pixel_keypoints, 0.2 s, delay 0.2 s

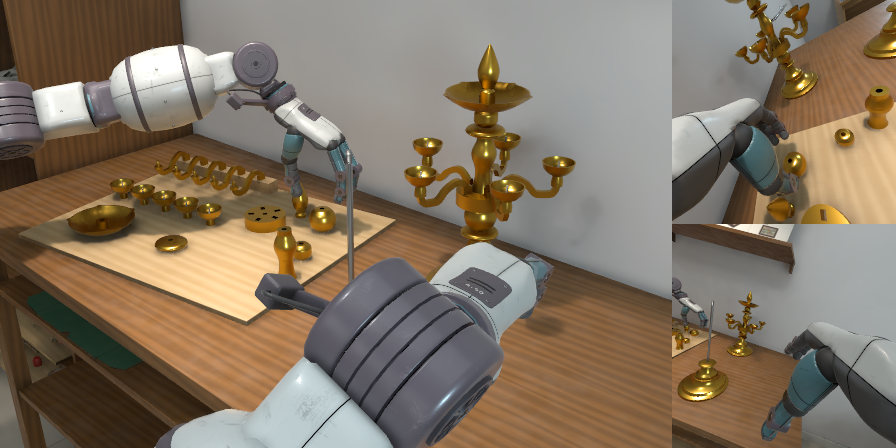R 106 108 676, 5 56 83, 64 -66 40, 119, tips 21 -14 152, 30 130 154, 6 130 155. L -32 -63 1485, 5 91 41, -95 -9 31, 66, tips 21 -15 153, 34 -101 155, 9 -101 154. Base. Camera 664, -3 -91 -42

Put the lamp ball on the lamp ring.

R635584499574783499668604499t500500500i500500500 L480373509461461510506467509t500500500i500500500m500500500 B500500500
